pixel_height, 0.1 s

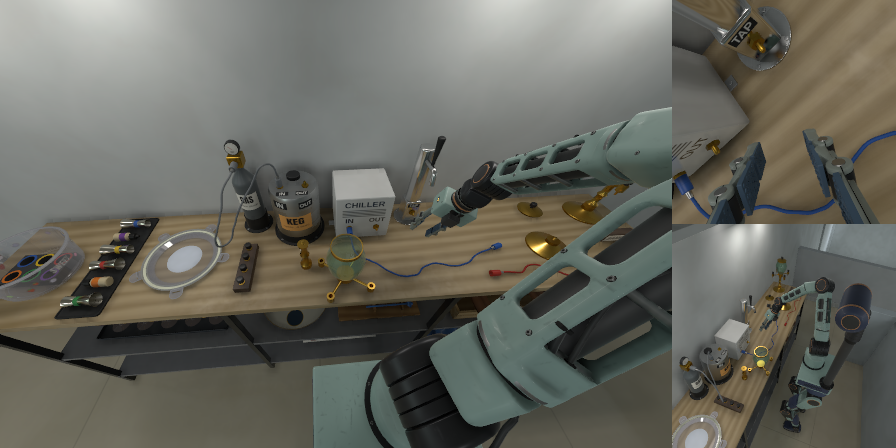R 285 553 497, -21 92 34, 90 31 -30, 45. Base. Head -5 47. Camera 685, 0 73 68, 100 0 0

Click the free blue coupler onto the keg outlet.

R440225138499512487500 B500500500
